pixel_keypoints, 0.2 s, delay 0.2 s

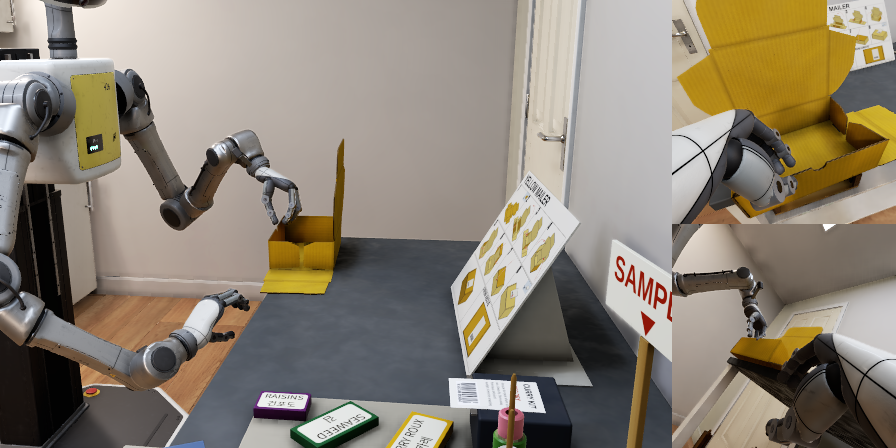R -228 211 1468, 51 23 83, 25 -96 12, 49, tips 13 18 134, 24 83 136, 6 83 135, -11 83 131. L -145 -11 1724, -1 98 -18, -100 0 8, 10, tips 17 -40 133, 26 -66 135, 7 -66 134, -11 -64 131. Base. Camera 1275, -1 -97 -26

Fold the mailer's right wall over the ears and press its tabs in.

R359631500392666500400616500t500500500i500500500r500500500 L450412491440480498456481493t498509501i499494500m500494501r500492501 B500500500
